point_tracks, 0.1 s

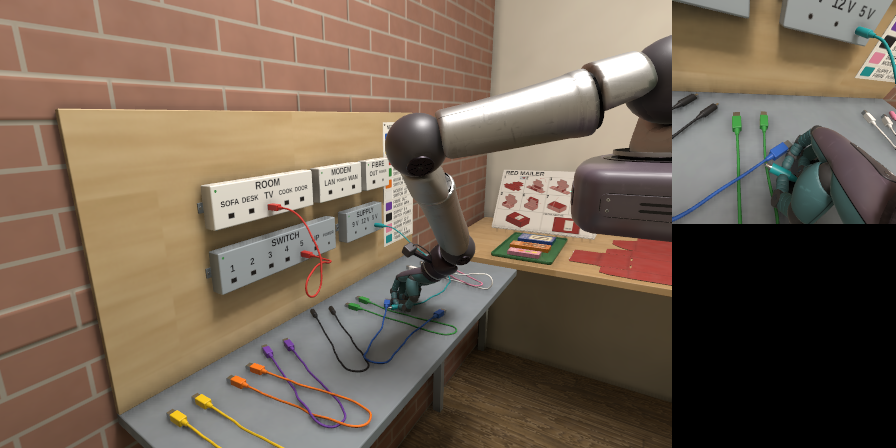R 158 220 1001, -32 94 11, -32 -22 92, 1, tips 18 34 106, 18 56 108, 6 44 64, -10 41 58, -22 41 52. Base. Camera 1278, -4 -97 -24
0: (412.5, 265.2, 0.989)
1: (398.5, 310.3, 0.992)
2: (394.7, 306.9, 1.011)
3: (0.018, 0.034, 0.106)
4: (0.018, 0.056, 0.108)
5: (0.006, 0.044, 0.064)
6: (-0.010, 0.041, 0.058)
7: (-0.022, 0.041, 0.052)
base: (0.000, 0.000, 0.000)

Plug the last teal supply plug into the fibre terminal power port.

0: (413.2, 254.6, 0.984)
1: (399.0, 299.8, 0.988)
2: (395.4, 296.7, 1.007)
3: (0.019, 0.046, 0.100)
4: (0.021, 0.043, 0.100)
5: (0.006, 0.045, 0.064)
6: (-0.010, 0.041, 0.057)
7: (-0.021, 0.041, 0.052)
